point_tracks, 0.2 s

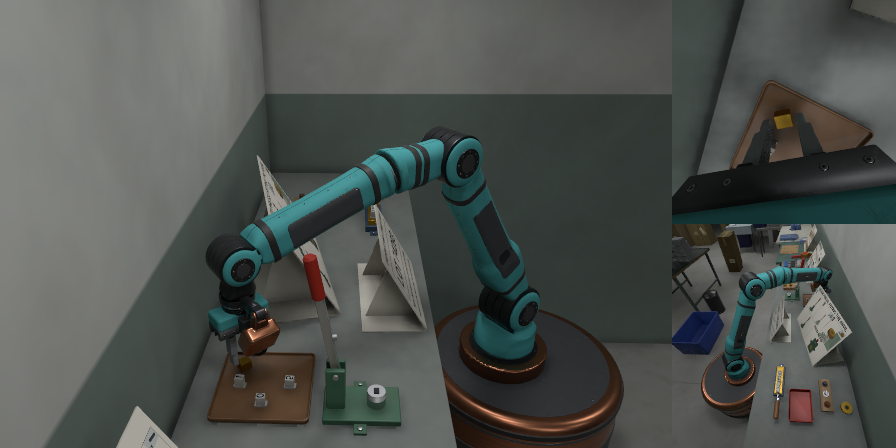R -190 267 1150, 1 89 45, 79 -28 54, 33. Base. Camera 795, -1 -89 -45
0: (237.3, 304.8, 1.096)
1: (231.1, 358.4, 1.136)
2: (253.8, 347.9, 1.164)
base: (0.000, 0.000, 0.000)

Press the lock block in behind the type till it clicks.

0: (237.7, 309.4, 1.100)
1: (231.5, 362.6, 1.140)
2: (254.1, 352.1, 1.169)
